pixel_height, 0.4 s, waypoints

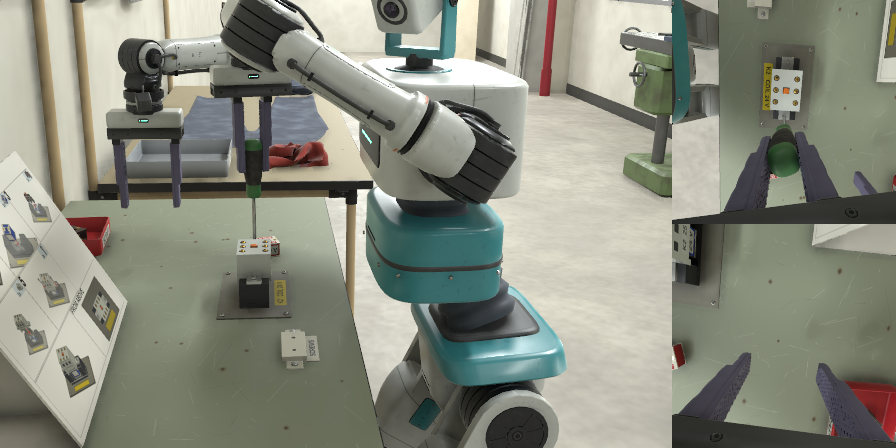R -336 410 1388, 0 100 0, -100 0 -8, 82. L -139 321 1311, 0 100 0, -96 0 -29, 29. Base. Camera 538, 0 31 95, 100 -1 0

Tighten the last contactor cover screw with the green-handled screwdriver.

R150200128500500500500 L252164215501599500490 B500500500
